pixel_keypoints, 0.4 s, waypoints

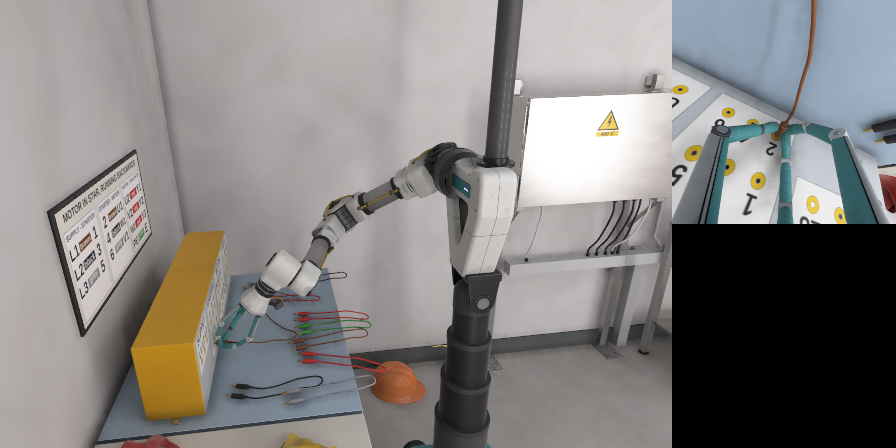R -319 335 1284, -60 76 25, 5 35 -93, 5, tips 0 -15 198, 5 4 197, -3 5 198. Base. Camera 1675, -3 -93 -36

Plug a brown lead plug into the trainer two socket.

R404630497384667508379683488t500531487i476480486m526481483 B500500500
